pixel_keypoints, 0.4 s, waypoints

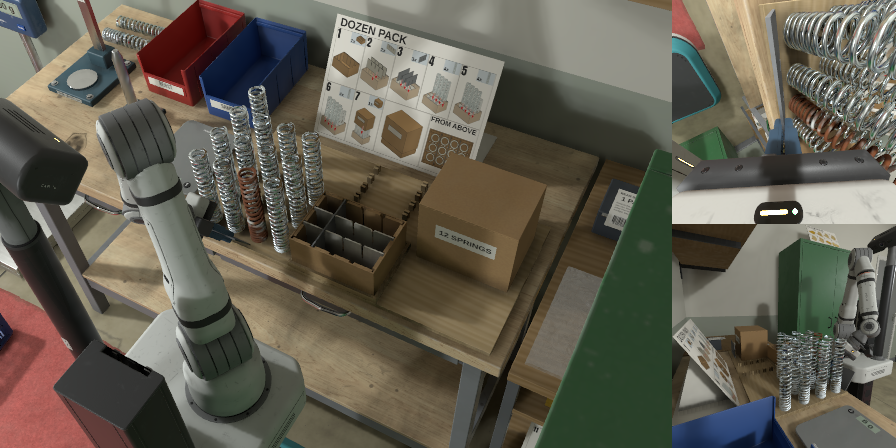R -236 25 1589, 61 30 74, 39 -92 4, 2. Base. Camera 1300, -5 -64 -77

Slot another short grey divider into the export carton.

R342455448385491451388481451
